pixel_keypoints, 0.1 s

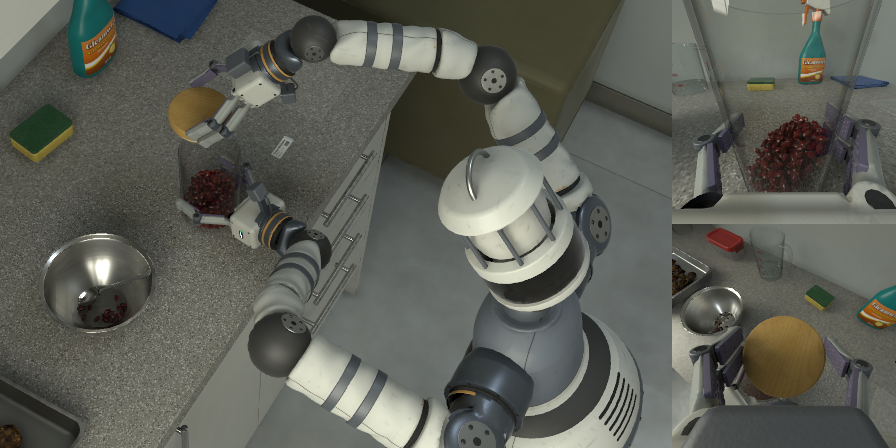R -216 -179 1750, -80 40 45, -11 -83 54, 98. L -221 -66 1879, -78 -48 40, 62 -62 48, 97. Camera 1588, 8 -56 -82

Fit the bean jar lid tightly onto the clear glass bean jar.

R430304500375399501369320498 L422492500389413499346469502
